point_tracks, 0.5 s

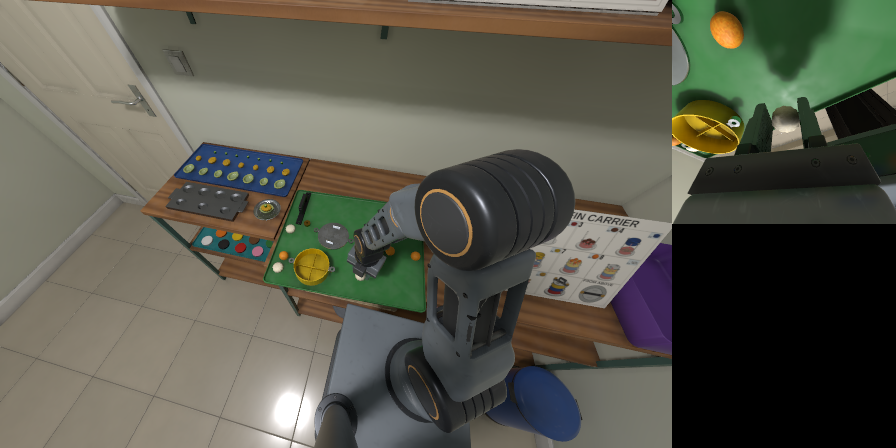R 85 144 702, -1 56 83, 84 46 -30, 33. Base. Head 14 55. Camera 744, 0 -57 -82
0: (367.0, 251.6, 0.603)
1: (354.9, 264.6, 0.710)
2: (369.8, 273.5, 0.694)
base: (0.000, 0.000, 0.000)
head: (0.253, 0.968)

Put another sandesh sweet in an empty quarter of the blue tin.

0: (384.4, 235.4, 0.604)
1: (369.5, 254.2, 0.705)
2: (385.7, 256.1, 0.702)
